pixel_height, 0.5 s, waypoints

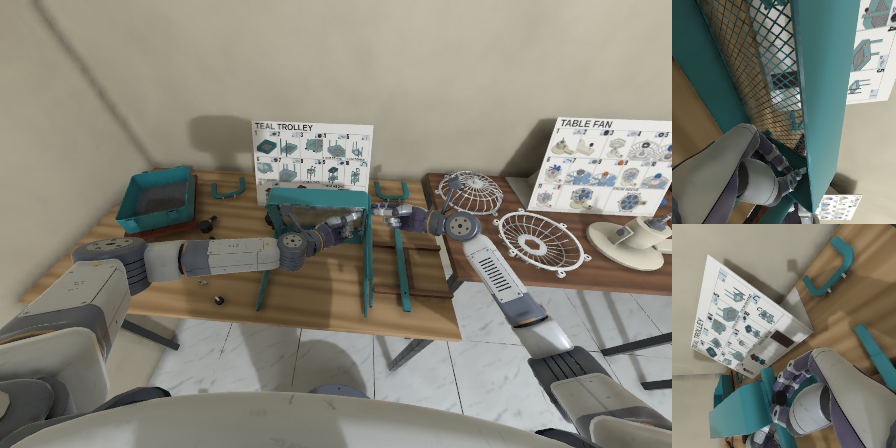R 113 457 446, -100 1 8, 7 60 80, 14, tips 15 32 125, 24 61 125, 6 61 125, -10 43 56, -22 42 51. L 62 469 439, 91 -24 34, 4 -76 -65, 0, tips 17 -39 124, 17 -53 126, 6 -44 67, -10 -41 60, -21 -40 54. Base. Head 5 49. Camera 618, 0 76 65, 100 0 0

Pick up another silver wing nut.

R375209162500500500486t500509498i499496499m500496499r500500500l501499501 L359214150t501495499i501505498m500500500r500500500l500500501 E500500
